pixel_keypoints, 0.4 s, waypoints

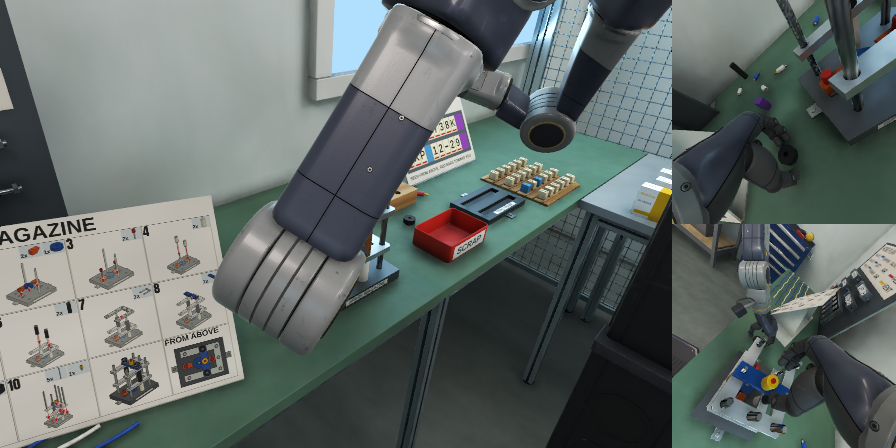R 30 -92 867, -5 86 51, -74 31 -59, 43, tips 15 18 124, 23 75 125, 6 76 125, -10 40 66, -22 39 59. L -93 180 834, -5 86 51, 67 41 -62, 44, tips 15 -17 125, 24 -77 126, 6 -76 125, -10 -40 65, -22 -40 58. Base. Camera 608, 5 -85 -52

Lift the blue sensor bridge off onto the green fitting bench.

R519343506t500500500i500500500m500501500r500501500l500500499 L449558494461653492438622496t500500500i500500500m500500500r500500500l501501502 B500500500
